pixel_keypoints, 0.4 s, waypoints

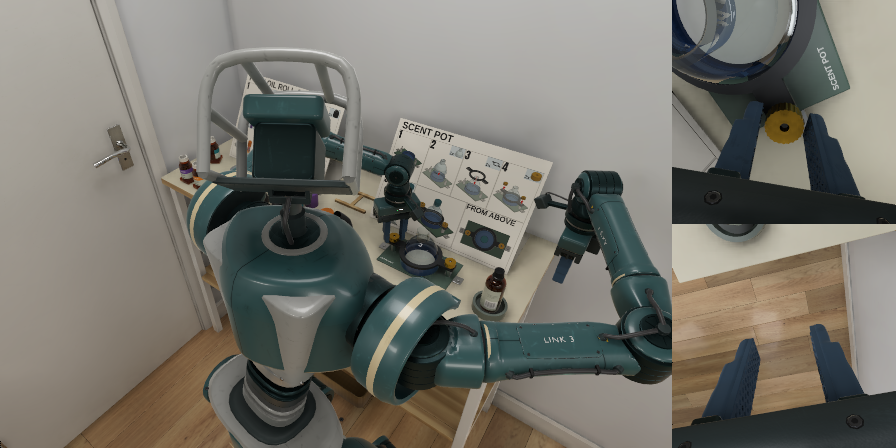R 474 95 938, 2 77 64, 60 -52 61, 40. L 157 32 1206, 2 78 63, -97 17 -18, 33. Base. Camera 855, -2 -77 -64

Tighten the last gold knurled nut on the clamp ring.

R743501500720579500728554500 L560463500554521494560511505 B500500500
